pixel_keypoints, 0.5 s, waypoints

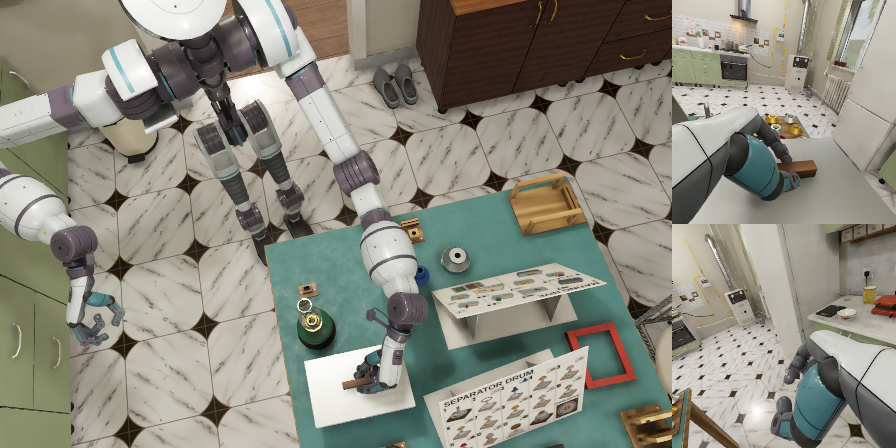R -587 283 1366, 62 65 44, -60 75 -28, 11, tips 24 36 133, 26 81 136, 9 54 93. L 75 432 1430, -56 52 65, -25 -85 47, 0, tips 29 -41 154, 30 -76 156, 8 -43 95. Base. Camera 1661, -7 -39 -92

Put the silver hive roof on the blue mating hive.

R240619500283649501273667499t500500500i500499500m500500500 L553710501524722503528742498t508514499i500490501m500500500 B500500500
